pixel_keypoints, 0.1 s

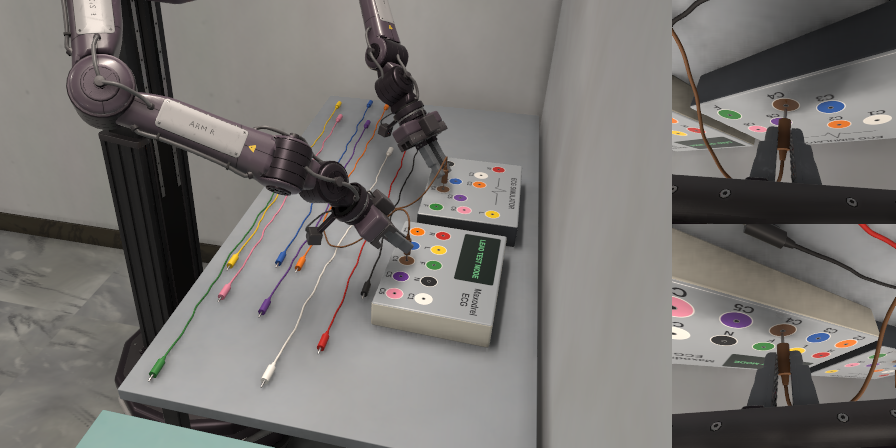R 120 33 1170, 68 48 55, -29 -52 81, 11. L 226 -115 1399, 48 87 -5, 73 -37 57, 11. Base. Camera 751, 0 -84 -54

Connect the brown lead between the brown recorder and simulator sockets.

R521482504567535508563526500 L576350503606420501600425506 B500500500
